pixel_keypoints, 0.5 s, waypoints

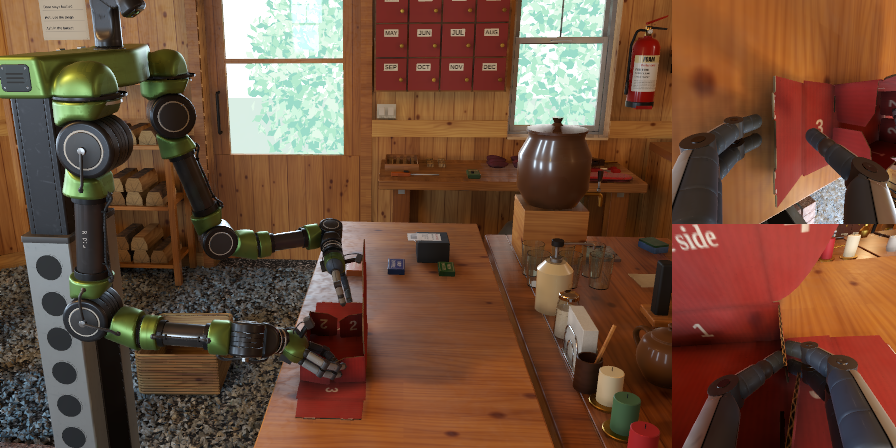R 5 333 1560, 88 46 12, -3 30 -95, 0, tips 0 -6 143, 12 8 146, -12 8 147. L 23 223 1917, 23 94 -27, -15 -23 -96, 47, tips 0 33 146, 12 -32 147, -12 -31 146. Base. Camera 1650, -1 -95 -30

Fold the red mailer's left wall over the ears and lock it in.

R455687505501716504501723504t500522487i500481491m500479489 L496565474502625470507629476t500500500i500500501m500500500 B500500500
